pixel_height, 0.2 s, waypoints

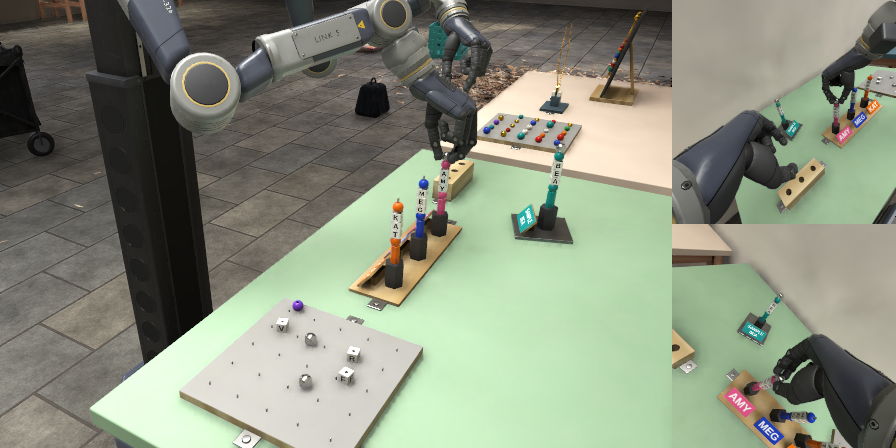R 187 339 900, 0 100 0, 96 0 -28, 7, tips 15 33 125, 24 56 126, 6 56 126, -10 40 66, -22 39 60. L 242 282 1130, -21 91 -36, -63 15 76, 18, tips 15 -23 124, 15 -71 126, 6 -43 74, -10 -40 66, -21 -39 59. Base. Camera 487, 0 47 88, 100 0 0

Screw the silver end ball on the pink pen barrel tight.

R446152147500501500493t502518494i498491497m500495497r500500498l501501498 L457083205500500500499t500500500i500501499m500500500r500500500l500500500 B500500500
